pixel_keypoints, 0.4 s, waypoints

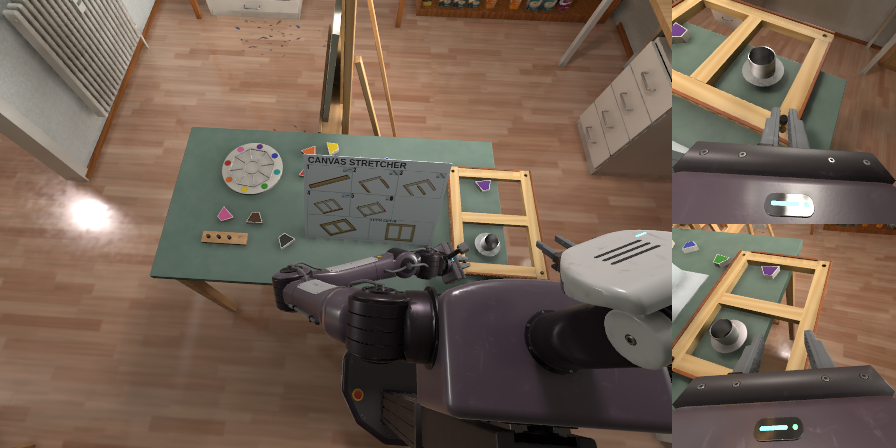R 639 55 1036, -22 -45 87, 96 -26 11, 52. L 394 118 1063, 75 5 66, 28 88 -38, 10. Base. Camera 1089, 0 -40 -92

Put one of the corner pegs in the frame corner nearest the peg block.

R745559500 L601562522623565522621556519 B500500500
